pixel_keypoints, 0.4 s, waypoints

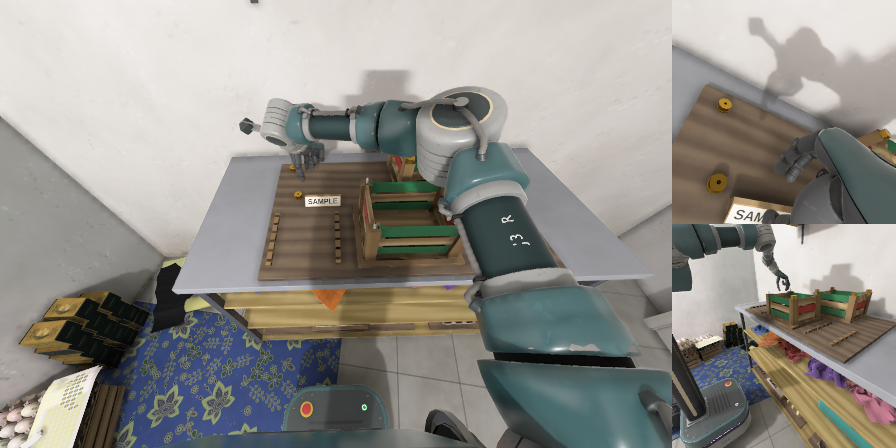R -89 -156 665, 2 64 77, 30 -74 60, 37, tips 15 21 124, 24 73 125, 6 73 126, -10 40 66, -21 39 60. Base. Camera 1358, -2 -63 -78

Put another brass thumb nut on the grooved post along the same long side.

R453390610458448595462428599t500500500i500500500m500500500r500500500l500500499 B500500500
